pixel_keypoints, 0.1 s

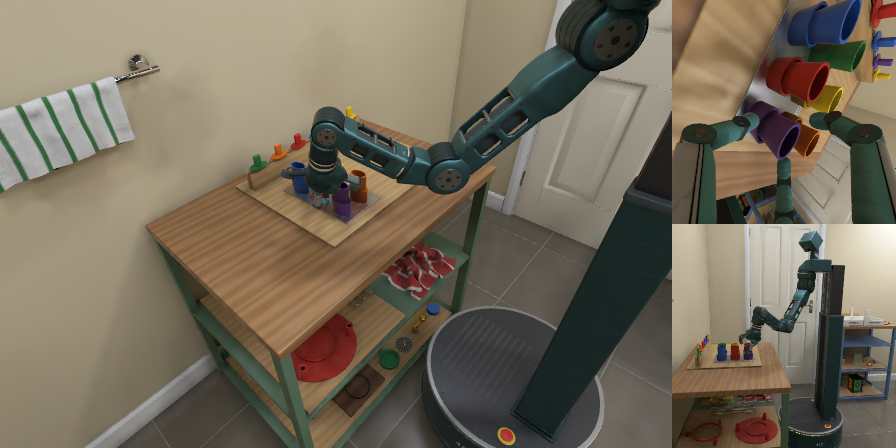R 1 -95 1005, 23 16 96, 53 -85 2, 68, tips 0 -42 152, 37 21 152, -37 21 152. Base. Camera 679, -6 -76 -65

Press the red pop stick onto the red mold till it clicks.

R483396493485445492508402493t500501500i500501500m500500500 B500500500
